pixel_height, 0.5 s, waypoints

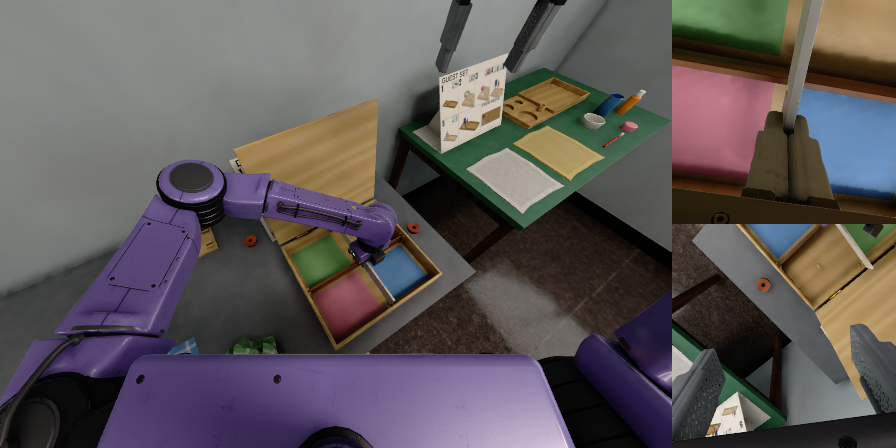R 209 146 379, 0 100 0, -100 0 0, 94. L 83 608 262, -1 100 3, 85 0 52, 5. Base. Head 0 57. Camera 711, 0 84 54, 100 0 0

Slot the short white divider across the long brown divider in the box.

R478058565 L364261094500499500495 B500500500 E500500
